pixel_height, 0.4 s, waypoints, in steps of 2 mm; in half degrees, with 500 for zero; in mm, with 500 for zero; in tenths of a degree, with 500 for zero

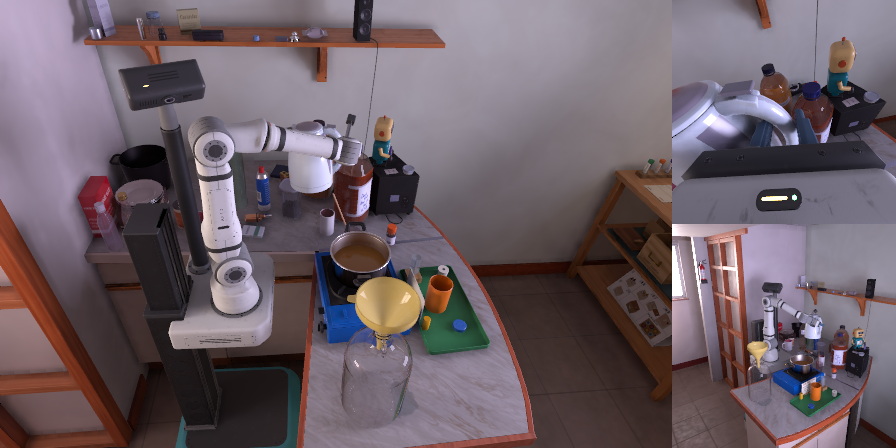R 39 696 1262, -6 41 91, 99 12 1, 31. Base. Camera 2037, 2 63 77, 100 -4 0

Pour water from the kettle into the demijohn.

R355155677500516507469 B500500500
